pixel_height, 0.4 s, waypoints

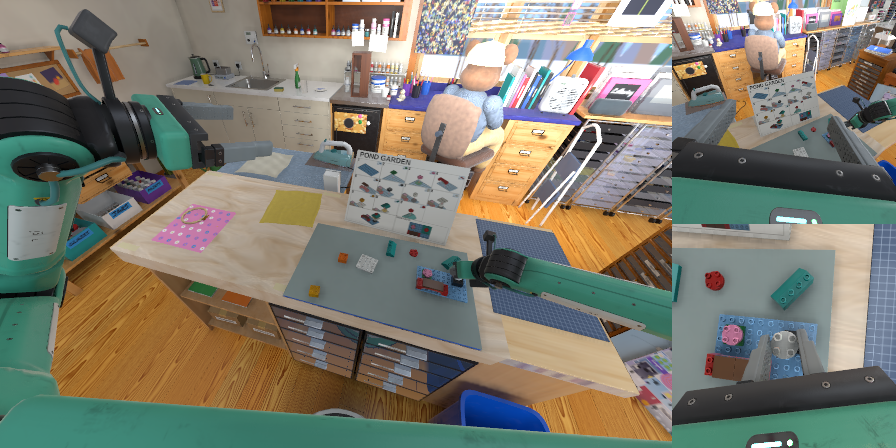R 394 618 409, 2 86 51, 100 0 -5, 30. L -145 145 357, 69 26 68, 66 17 -73, 110. Base. Camera 697, 0 70 71, 100 0 0

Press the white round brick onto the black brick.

R462272072500500500490 L242129552 B500500500
